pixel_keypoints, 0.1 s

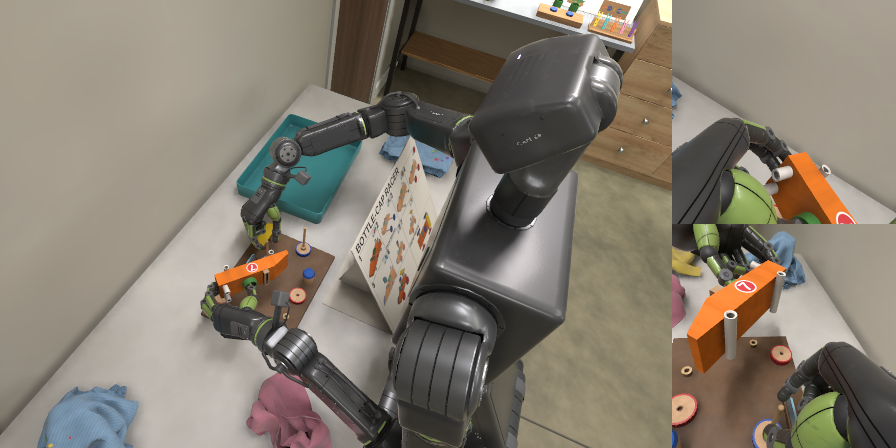R -168 43 1035, 13 83 53, -80 41 -44, 13, tips 15 27 124, 15 67 125, 7 43 72, -10 40 64, -22 40 57. L -222 136 893, -24 -45 86, 97 -9 23, 51, tips 13 -12 124, 24 -79 125, 6 -76 125, -10 -42 58, -22 -41 52. Base. Camera 963, 11 -62 -78

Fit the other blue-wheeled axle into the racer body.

R420459495436520494426526497t500500500i499500500m499500502r500500502l501499503 L396650500407593498381597502t501493500i499504500m500504500r500501501l501501501 B500500500
